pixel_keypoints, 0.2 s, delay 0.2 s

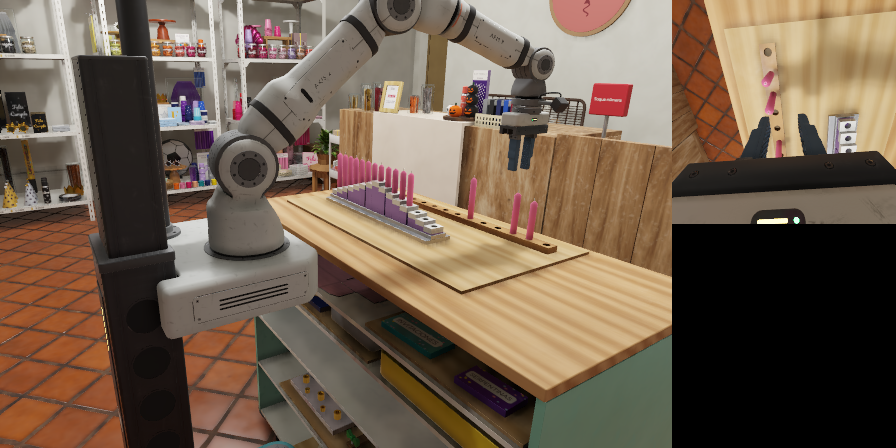R 431 -140 1103, -1 95 31, -86 15 -50, 34. Base. Camera 409, 1 -95 -31

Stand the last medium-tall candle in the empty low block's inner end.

R704384508703457507689461507 B500500500
